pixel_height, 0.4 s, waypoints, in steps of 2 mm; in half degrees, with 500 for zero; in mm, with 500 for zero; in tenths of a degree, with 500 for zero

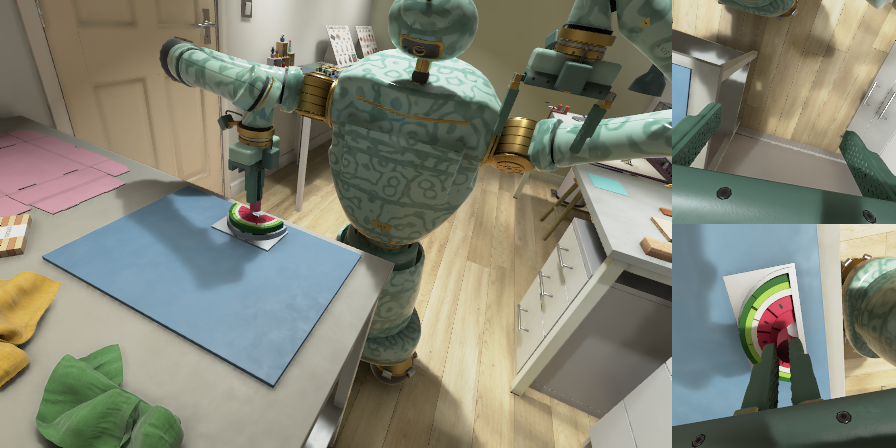R -119 371 628, -1 100 -1, 37 1 93, 11. L 355 141 545, 0 100 0, 94 0 -34, 110. Base. Camera 1218, 8 55 83, 99 -15 0

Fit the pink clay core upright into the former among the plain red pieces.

R256194423501506499498 L537135538500500500500 B500500500
